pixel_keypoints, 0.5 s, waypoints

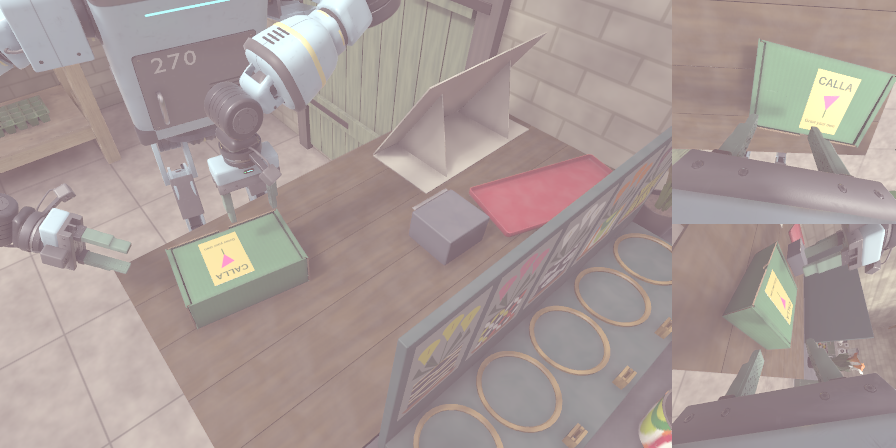R -377 58 786, 93 31 21, 36 -57 -74, 60. L -157 -31 838, 0 69 73, -88 34 -32, 70. Base. Camera 736, 0 -69 -73

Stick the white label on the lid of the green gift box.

R216516502287564502287530501 L424383501410472500454450500 B500500500
